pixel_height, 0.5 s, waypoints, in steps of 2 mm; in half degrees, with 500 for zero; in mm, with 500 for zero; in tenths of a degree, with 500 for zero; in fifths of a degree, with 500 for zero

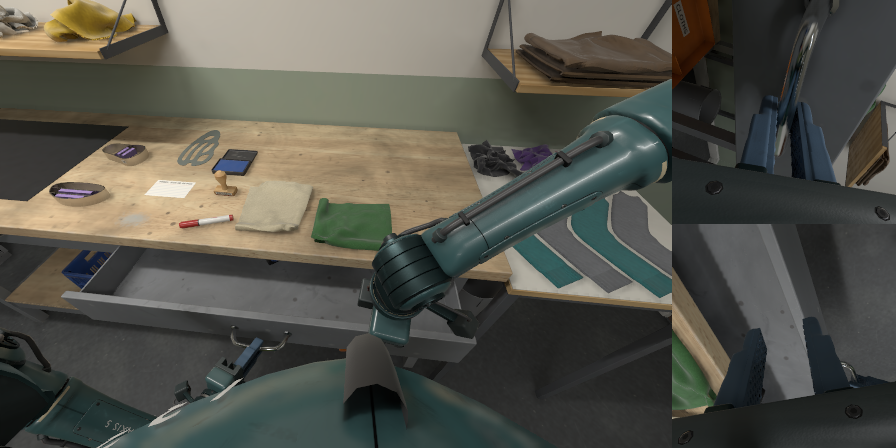R 78 432 211, 2 97 26, -23 26 -94, 30. L -177 634 229, 39 25 89, 9 -97 23, 12. Base. Head 6 46. Camera 1185, 0 72 70, 100 0 0

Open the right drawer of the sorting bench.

R382313377500500500500 L243393276500501501488 E500500
